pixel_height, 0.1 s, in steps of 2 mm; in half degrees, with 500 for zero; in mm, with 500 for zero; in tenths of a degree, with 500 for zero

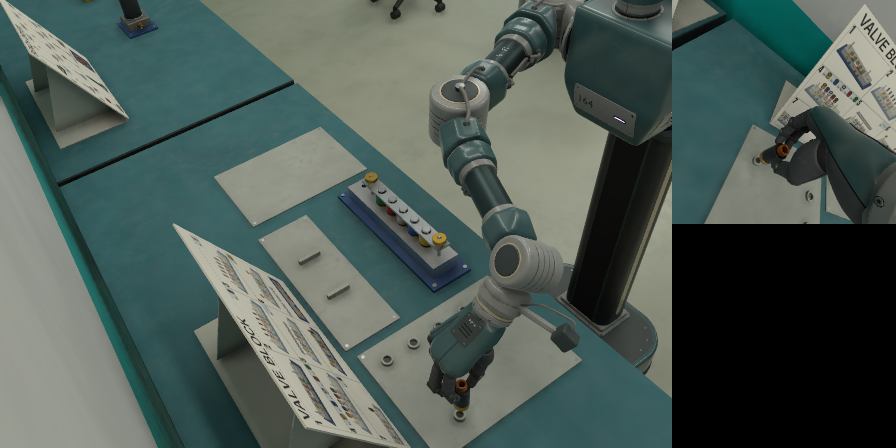R 99 833 465, 1 100 1, -89 1 -47, 18, tips 15 31 124, 24 64 125, 6 63 125, -10 42 57, -22 41 51. Base. Camera 1733, -8 71 70, 99 11 0

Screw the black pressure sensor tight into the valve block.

R461381455500499500485t501514495i499492497m500492497r500501499l500500500 B500500500
